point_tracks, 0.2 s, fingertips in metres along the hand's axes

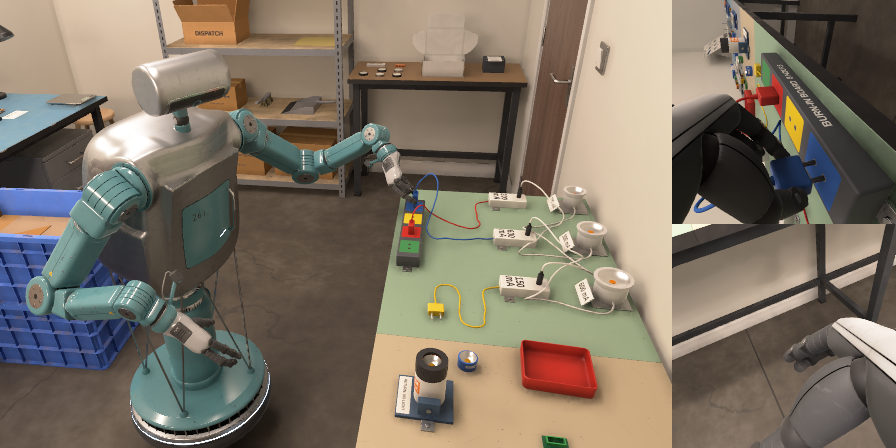R -265 269 1237, 47 28 84, 60 59 -54, 96, tips 15 -12 123, 21 106 124, 4 106 125. L 230 -82 1578, 71 67 20, 20 -47 86, 15, tips 13 -29 123, 15 -72 125, 6 -45 62. Base. Camera 1591, -3 -87 -50
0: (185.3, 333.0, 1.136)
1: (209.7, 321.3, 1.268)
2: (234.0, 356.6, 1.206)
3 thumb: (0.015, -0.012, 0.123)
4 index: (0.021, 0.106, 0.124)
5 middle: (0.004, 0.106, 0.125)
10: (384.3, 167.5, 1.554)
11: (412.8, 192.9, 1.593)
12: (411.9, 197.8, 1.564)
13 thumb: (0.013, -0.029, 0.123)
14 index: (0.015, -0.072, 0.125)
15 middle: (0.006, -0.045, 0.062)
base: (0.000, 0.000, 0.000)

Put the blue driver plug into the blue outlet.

0: (185.4, 332.9, 1.136)
1: (209.8, 321.3, 1.268)
2: (234.1, 356.5, 1.206)
10: (384.5, 167.8, 1.554)
11: (412.8, 194.3, 1.587)
12: (412.3, 197.2, 1.570)
13 thumb: (0.021, -0.073, 0.099)
14 index: (0.026, -0.017, 0.091)
